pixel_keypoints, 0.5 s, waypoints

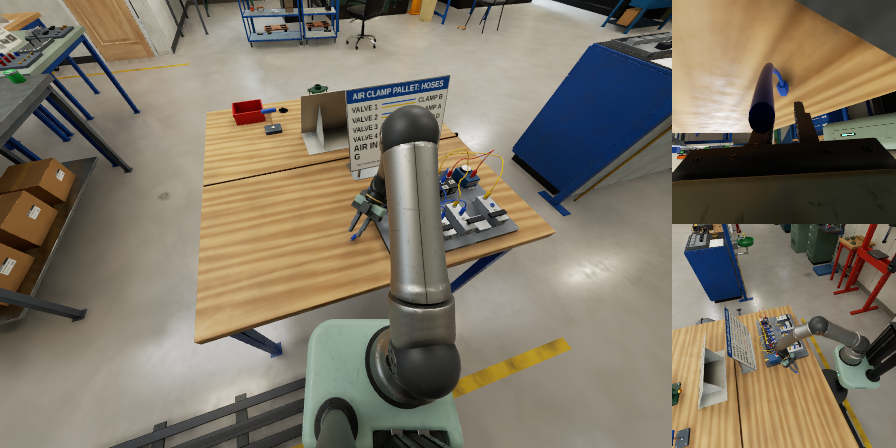R 69 26 804, -47 84 25, 76 54 -38, 24. Base. Head 0 55. Camera 715, 0 -58 -82

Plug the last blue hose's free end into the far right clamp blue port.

R534474528513510527522520527 B500500500
